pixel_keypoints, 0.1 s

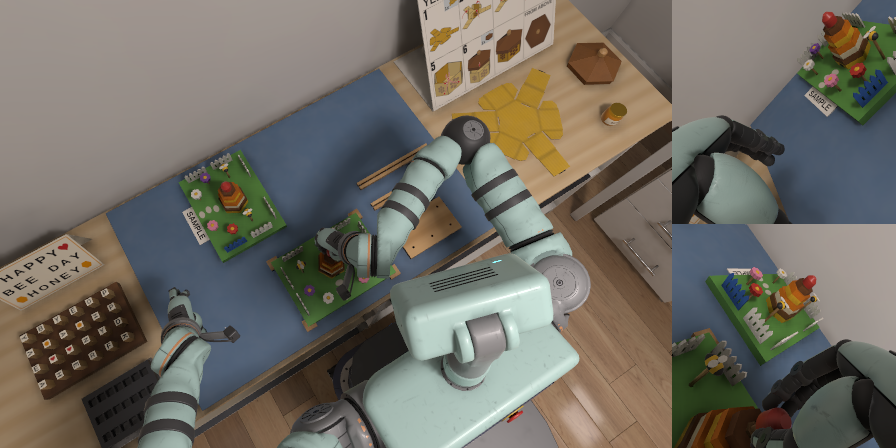R -12 59 995, 0 33 94, -72 -65 23, 14, tips 14 24 104, 20 49 105, 5 53 105. L -280 180 919, 0 32 95, 52 81 -27, 81, tips 13 10 103, 18 -89 104, 3 -89 105. Base. Camera 1098, 0 -32 -95

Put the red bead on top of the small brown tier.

R492514500497545502490535498t499507498i500498499m500496498 L339620500
